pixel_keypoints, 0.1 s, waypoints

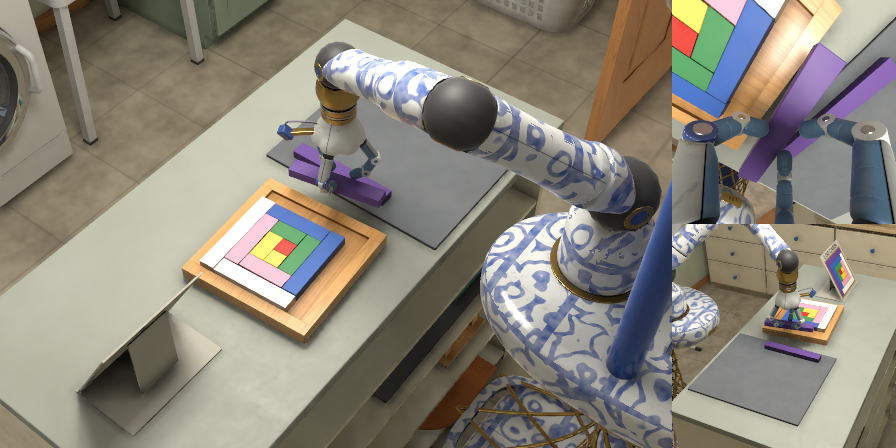R 5 -80 1712, 1 68 74, 45 -66 60, 37, tips 0 -27 133, 22 14 132, -22 14 132. Base. Camera 1315, -1 -66 -75

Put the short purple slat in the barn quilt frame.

R477380495469468497485443494t500502499i501499500m500498500
